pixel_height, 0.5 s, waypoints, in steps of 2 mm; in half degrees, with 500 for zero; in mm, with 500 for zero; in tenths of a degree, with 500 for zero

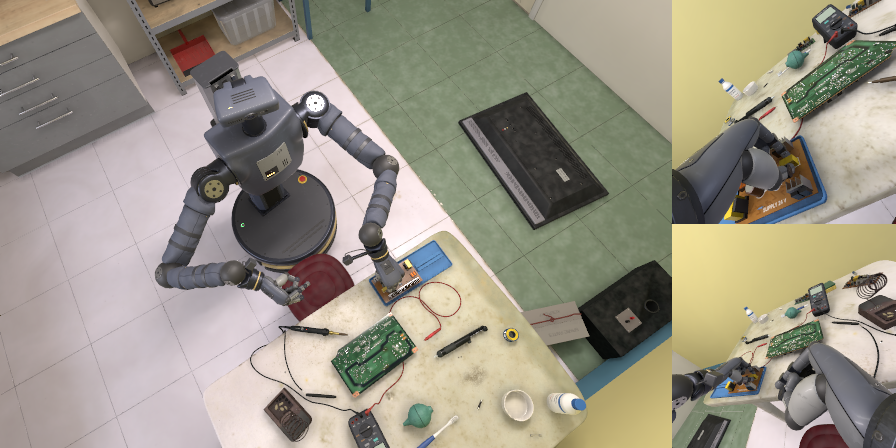R -136 1224 299, 82 42 39, 40 8 -91, 0, tips 21 44 80, 18 48 125, 6 44 75, -10 40 66, -22 39 60. L 121 1344 316, 5 99 -15, -56 16 82, 1, tips 15 -36 124, 16 -59 126, 6 -45 63, -10 -43 56, -22 -41 51. Base. Camera 2137, -3 93 38, 100 4 0

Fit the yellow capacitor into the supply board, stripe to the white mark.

R305283457t500500500i500500500m500500500r500500500l500501500 L385286400500500500511t500509500i499493499m500501504r500501504l500501503 B500500500
